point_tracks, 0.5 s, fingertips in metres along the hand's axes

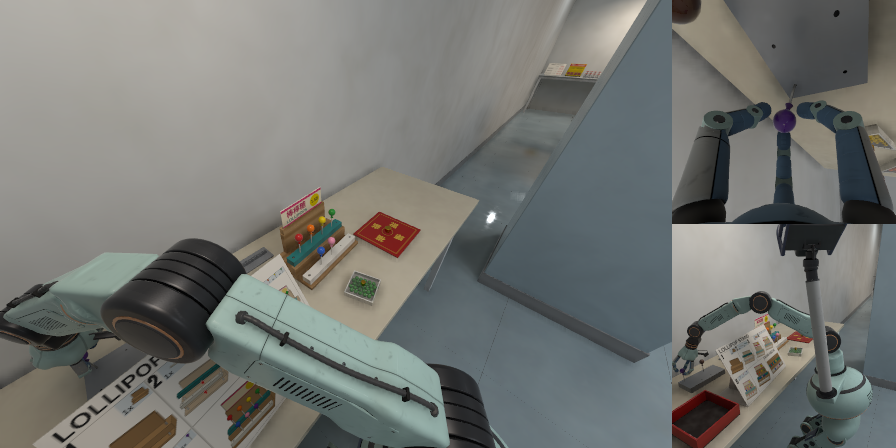R -597 307 528, -45 64 63, -19 62 -76, 35, tips 0 -25 147, 22 13 146, -22 12 147. Base. Camera 670, 0 -77 -63
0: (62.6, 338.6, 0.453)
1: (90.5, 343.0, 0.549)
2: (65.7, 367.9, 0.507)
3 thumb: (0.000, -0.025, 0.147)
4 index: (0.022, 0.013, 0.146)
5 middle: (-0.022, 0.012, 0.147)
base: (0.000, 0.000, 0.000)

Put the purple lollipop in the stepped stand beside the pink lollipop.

0: (62.6, 338.6, 0.453)
1: (84.7, 348.8, 0.538)
2: (72.2, 361.3, 0.518)
3 thumb: (0.000, -0.014, 0.146)
4 index: (0.015, 0.009, 0.146)
5 middle: (-0.011, 0.007, 0.146)
